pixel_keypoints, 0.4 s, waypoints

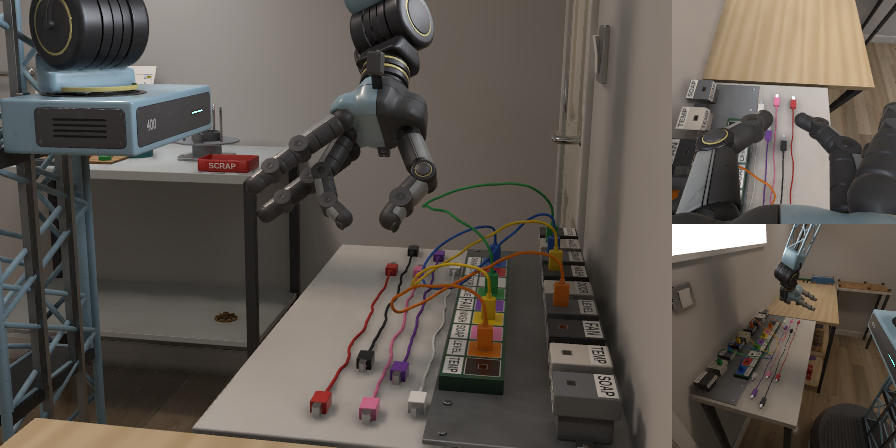R 34 -15 964, -13 85 -51, -98 -3 20, 29, tips 0 -27 176, 30 125 157, 0 25 178, -30 125 157. Base. Camera 394, 0 -97 -22

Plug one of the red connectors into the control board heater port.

R501544457509696460461690462t500499500i500500500m500500500r500500501 B500500500
